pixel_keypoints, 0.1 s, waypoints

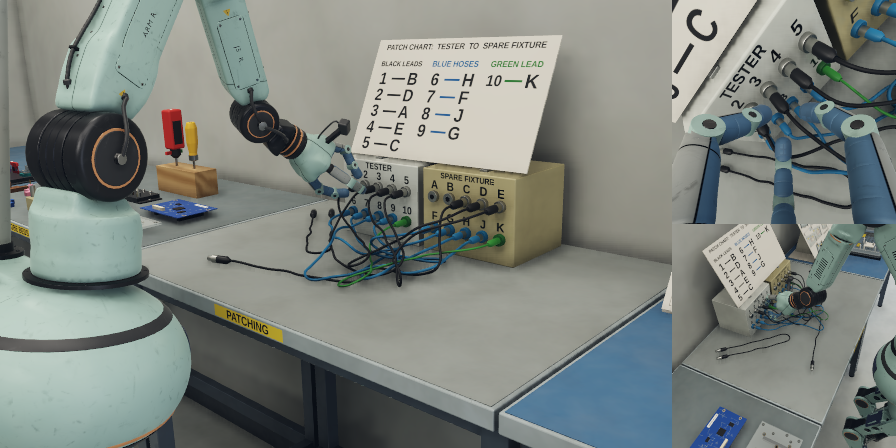R 33 -79 1401, 70 43 57, -26 90 -35, 34, tips 0 -22 147, 22 13 148, -24 13 148. Base. Camera 415, -4 -96 -26

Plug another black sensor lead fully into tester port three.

R460380478503418483498449479t500499500i498498499m504498499 B500500500
